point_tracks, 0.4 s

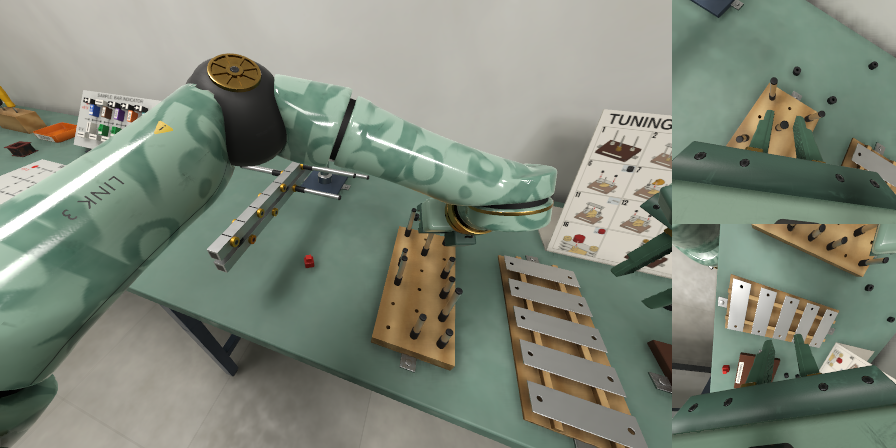R 345 65 274, 6 62 78, -20 -76 62, 28. L 189 6 477, 0 18 98, 100 0 0, 28. Base. Head 17 43. Camera 431, 0 -73 -68
0: (795.0, 210.3, 0.181)
1: (666.3, 302.1, 0.259)
2: (623.8, 262.9, 0.289)
10: (464.9, 212.4, 0.358)
11: (445.1, 226.0, 0.477)
12: (420.3, 226.0, 0.477)
base: (0.000, 0.000, 0.000)
head: (0.299, 0.750)

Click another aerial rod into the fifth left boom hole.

0: (794.8, 210.3, 0.181)
1: (666.3, 302.1, 0.259)
2: (623.8, 262.8, 0.289)
10: (462.9, 216.9, 0.364)
11: (443.9, 229.2, 0.483)
12: (419.4, 229.3, 0.483)
